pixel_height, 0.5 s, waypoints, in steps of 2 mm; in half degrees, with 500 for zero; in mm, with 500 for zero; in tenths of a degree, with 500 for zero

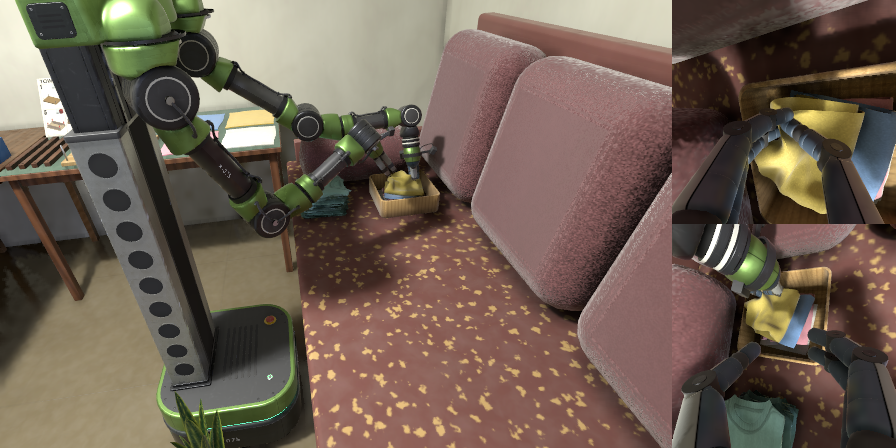R 134 567 1214, 46 79 41, 34 27 -90, 52, tips 0 -35 146, 12 34 147, -12 34 146. L 255 679 1341, 17 92 35, -6 37 -93, 0, tips 0 5 146, 12 2 145, -12 -7 148. Base. Camera 1454, -3 55 84, 100 5 0

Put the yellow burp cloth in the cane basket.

R385163444500500500501t500500500i500500500m500500500 L414180382482501500500t500473483i500515491m500526486 B500500500
